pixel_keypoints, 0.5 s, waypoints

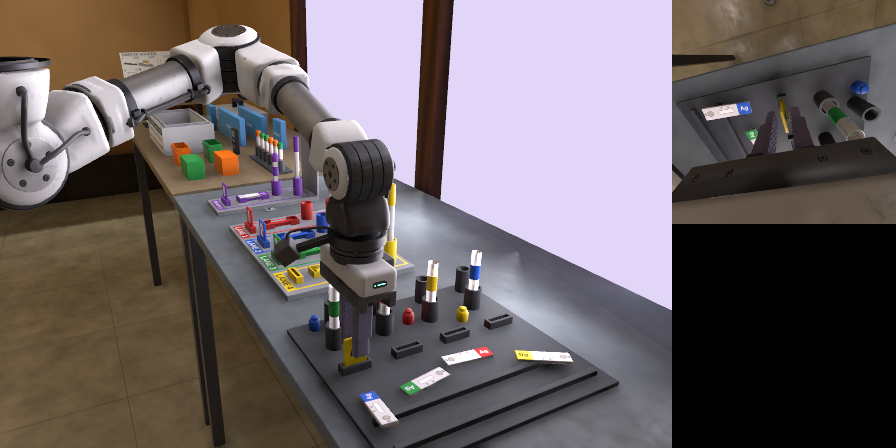R 24 148 682, 0 93 36, -44 -33 84, 20. Base. Camera 1239, -1 -93 -36

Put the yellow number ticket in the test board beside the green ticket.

R519544500521678512515666488 B500500500
